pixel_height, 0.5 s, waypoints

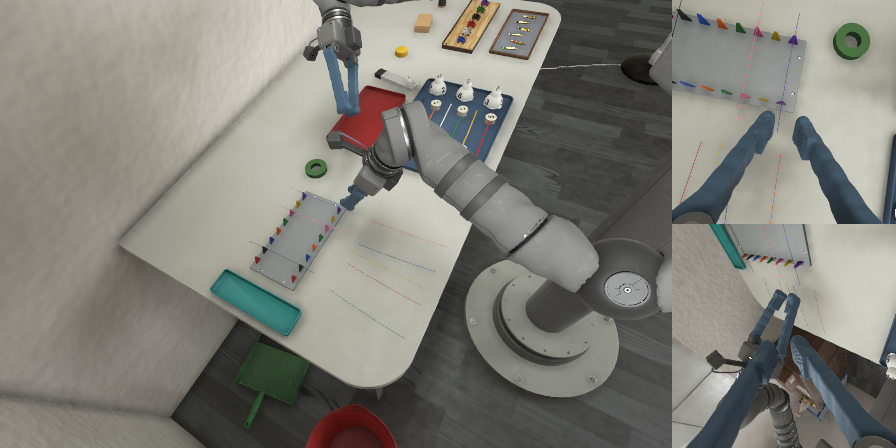R -33 487 605, 7 55 -83, 48 71 51, 17. L -38 607 460, -41 89 21, 47 0 88, 22. Camera 688, -10 84 54, 99 12 0

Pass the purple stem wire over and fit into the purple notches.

L367181132500500500501
